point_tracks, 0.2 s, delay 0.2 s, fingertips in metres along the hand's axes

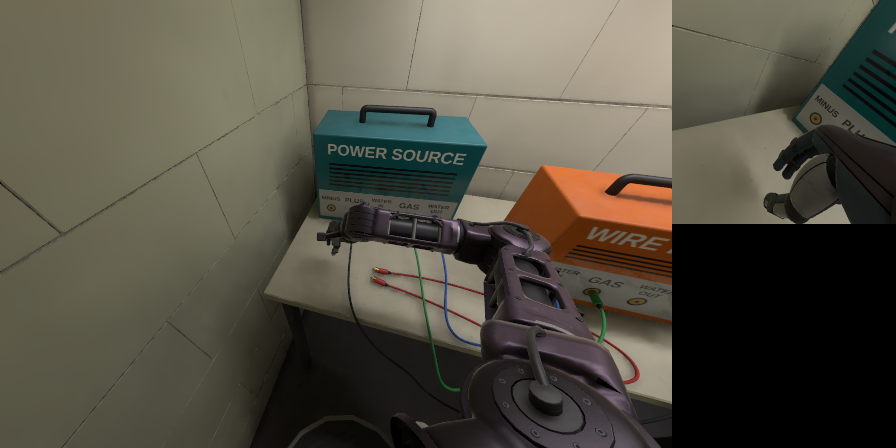R -10 65 630, -19 74 64, -19 -67 72, 23, tips 12 22 104, 20 57 105, 5 57 105, -8 34 56, -17 33 50. Base. Head -24 43. Camera 1362, 0 -73 -68
0: (340.0, 213.0, 0.553)
1: (332.9, 251.8, 0.614)
2: (330.2, 240.5, 0.645)
3 thumb: (0.012, 0.022, 0.104)
4 index: (0.020, 0.057, 0.105)
5 middle: (0.005, 0.057, 0.105)
6 ring: (-0.008, 0.034, 0.056)
7 little: (-0.017, 0.033, 0.050)
base: (0.000, 0.000, 0.000)
head: (-0.420, 0.750)

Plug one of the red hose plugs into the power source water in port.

0: (340.3, 213.0, 0.552)
1: (333.1, 251.8, 0.614)
2: (330.3, 240.5, 0.644)
3 thumb: (0.012, 0.022, 0.105)
4 index: (0.020, 0.058, 0.106)
base: (-0.006, 0.003, -0.203)
head: (-0.420, 0.753)
